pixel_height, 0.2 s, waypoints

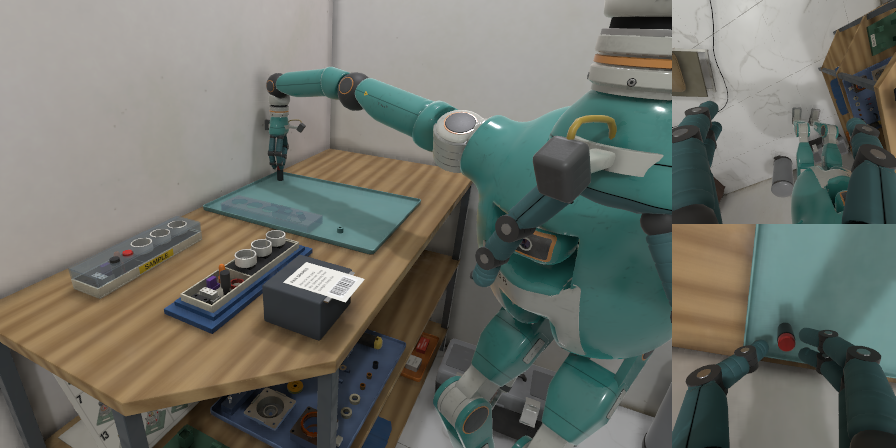R -167 401 1313, 0 100 -4, -20 -4 -98, 30, tips 0 -24 145, 12 23 147, -12 23 146. L 164 174 230, 0 100 0, -53 0 85, 126, tips 0 75 145, 12 -74 147, -12 -74 147. Base. Camera 462, 1 42 91, 100 -3 0

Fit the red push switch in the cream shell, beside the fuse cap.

R279166048500500500499t500500500i500500500m500500500 B500500500
